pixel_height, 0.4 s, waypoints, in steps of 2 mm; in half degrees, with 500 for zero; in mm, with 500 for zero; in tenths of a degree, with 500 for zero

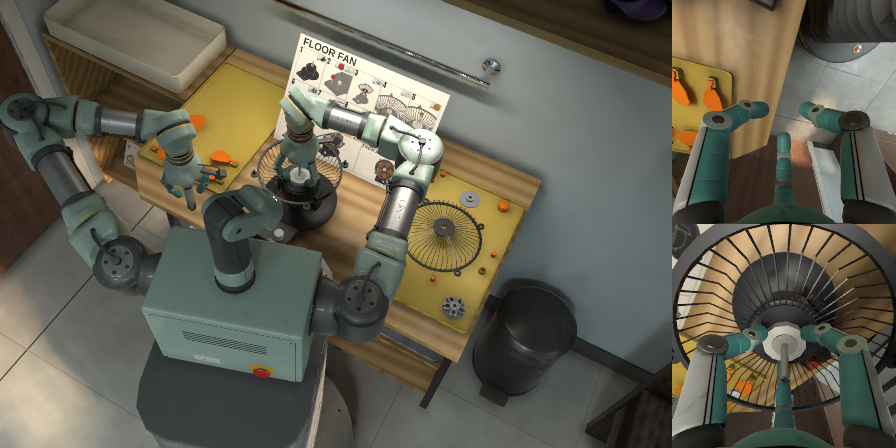R -27 1267 967, 0 100 0, -32 0 -95, 44, tips 0 -29 147, 26 15 146, -27 15 146. L -285 1257 884, 0 100 0, 28 0 -96, 41, tips 0 28 147, 25 -14 146, -24 -14 146. Base. Camera 2167, 4 84 54, 100 -5 0

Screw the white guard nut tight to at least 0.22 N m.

R299173450500543500485t500515494i482490492m517491493 L189195455500500500499t500500500i500500500m500500500 B500500500
